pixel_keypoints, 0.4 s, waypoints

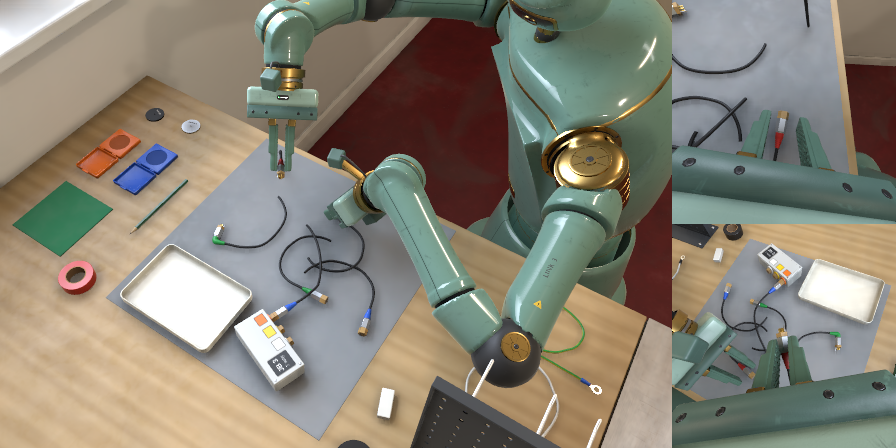R -91 -100 975, -5 97 22, -99 -2 -11, 12. L 5 -30 1086, -42 15 90, 71 -56 42, 33. Camera 885, 0 -60 -80

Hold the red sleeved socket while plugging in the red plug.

R446297500451409499438408501 L532466514511472511493494514
